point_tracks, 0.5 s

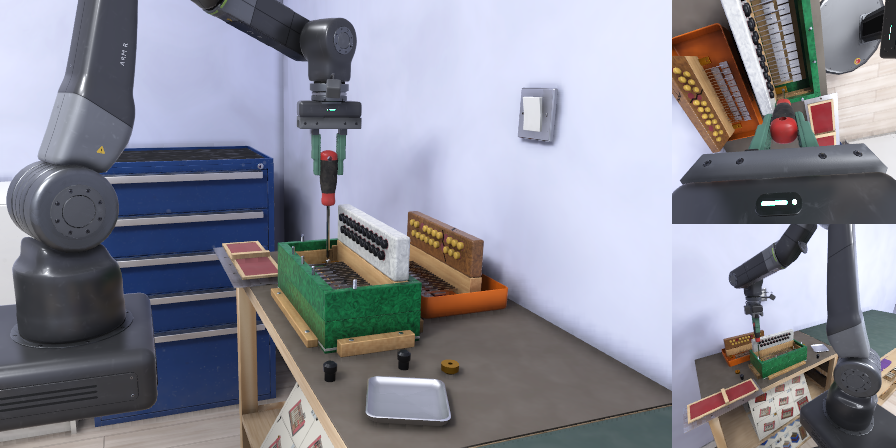R -14 -102 1084, -2 97 23, -98 3 -18, 31. Base. Camera 387, 1 -97 -23
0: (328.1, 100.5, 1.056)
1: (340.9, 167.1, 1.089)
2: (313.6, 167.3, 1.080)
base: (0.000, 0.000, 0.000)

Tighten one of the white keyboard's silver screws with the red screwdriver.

0: (327.9, 100.6, 1.056)
1: (330.8, 165.9, 1.104)
2: (322.9, 168.8, 1.064)
